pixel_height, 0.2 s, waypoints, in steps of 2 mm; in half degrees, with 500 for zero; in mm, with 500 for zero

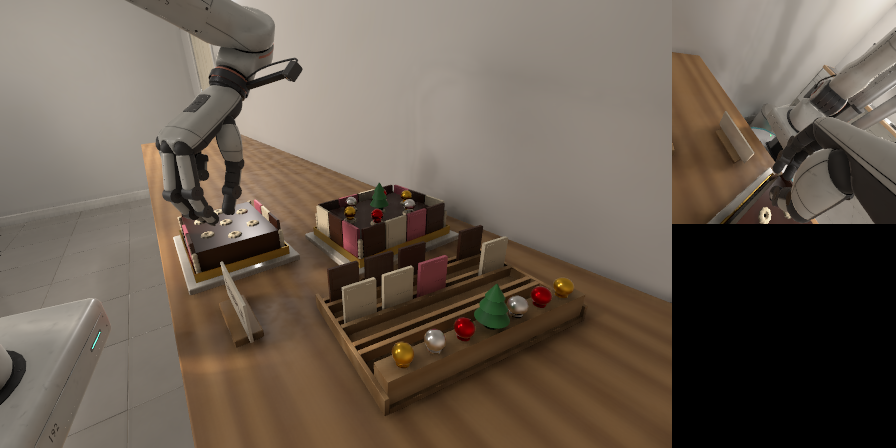R -212 189 515, -1 100 1, -61 0 -79, 19, tips 21 47 176, 34 86 178, 9 87 178, -14 56 92, -30 55 84. Camera 1121, -3 41 91, 100 6 0

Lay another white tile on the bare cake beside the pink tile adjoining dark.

R239211466498482499499t500500500i500500500m500499500r500501502l500500500
